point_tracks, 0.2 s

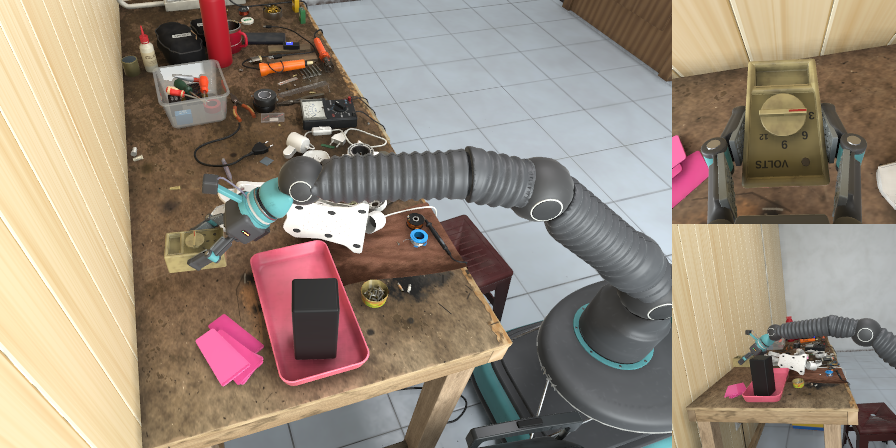R -244 41 881, -82 48 32, -16 -73 67, 57. Camera 765, 3 -68 -73
0: (248.5, 213.5, 0.843)
1: (196.2, 263.4, 0.856)
2: (197.1, 230.1, 0.907)

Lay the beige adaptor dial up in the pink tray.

0: (275.9, 205.1, 0.826)
1: (223.2, 253.5, 0.844)
2: (221.6, 228.3, 0.883)
